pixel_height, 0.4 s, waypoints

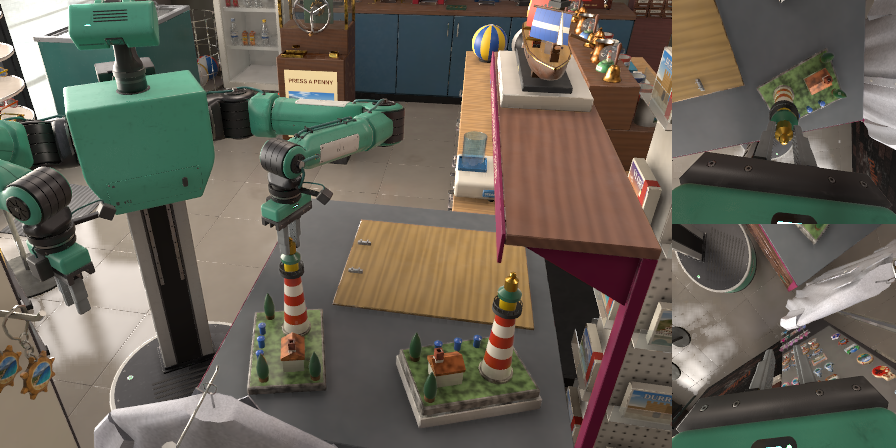R -458 618 750, 1 100 0, 80 -1 -61, 28. L -115 691 1018, 0 100 0, -58 0 -81, 24. Base. Camera 954, -1 53 85, 100 2 0

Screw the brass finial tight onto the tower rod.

R076301337500500501500 L289244263500598500476 B500500500
